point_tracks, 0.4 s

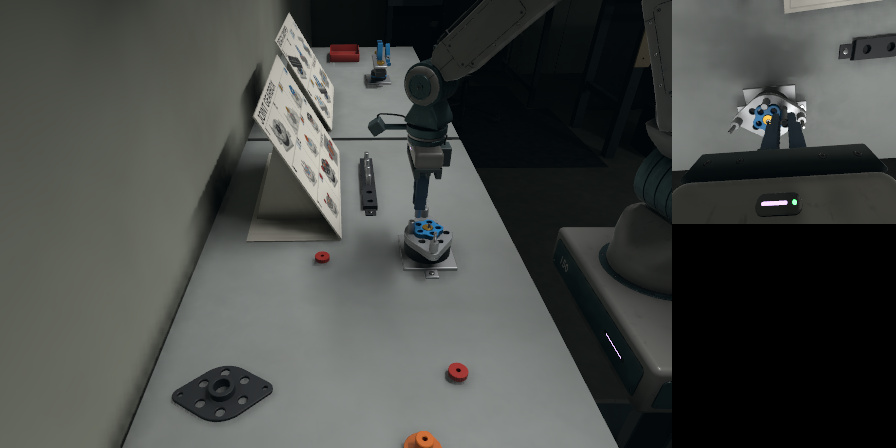R 157 -44 907, 0 84 54, 1 -54 84, 10. Camera 563, -1 -84 -55
0: (424.6, 139.9, 0.842)
1: (419.5, 203.8, 0.894)
2: (417.3, 195.6, 0.919)

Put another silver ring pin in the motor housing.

0: (424.7, 143.5, 0.844)
1: (419.5, 205.3, 0.901)
2: (418.0, 199.8, 0.918)
